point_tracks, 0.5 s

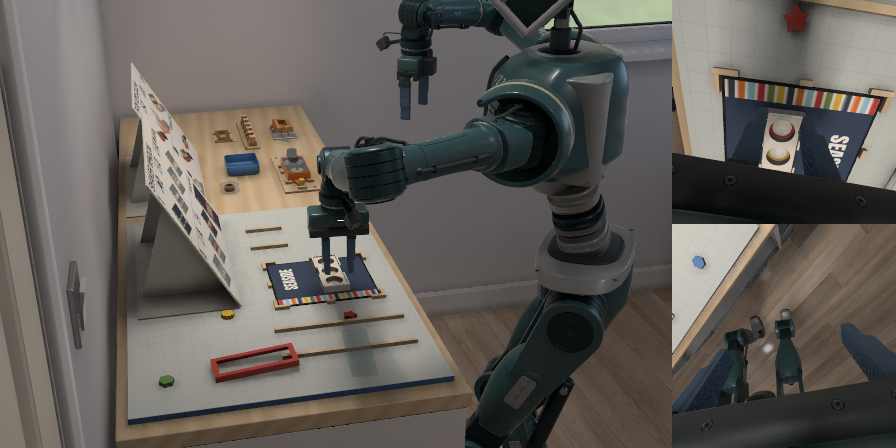R 175 -262 2072, 2 91 41, 39 -38 84, 110. L 5 81 1765, 2 91 41, -99 6 -9, 33. Base. Camera 871, -2 -91 -41
0: (414.4, 52.5, 2.023)
1: (403.8, 113.8, 2.018)
2: (422.6, 97.7, 2.126)
10: (336.8, 207.5, 1.716)
11: (324.1, 266.3, 1.763)
12: (351.6, 264.5, 1.768)
base: (0.000, 0.000, 0.000)

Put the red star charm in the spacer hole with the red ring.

0: (414.3, 52.4, 2.023)
1: (403.7, 113.8, 2.018)
2: (422.5, 97.6, 2.126)
10: (347.8, 235.3, 1.649)
11: (334.6, 295.2, 1.698)
12: (363.4, 294.6, 1.698)
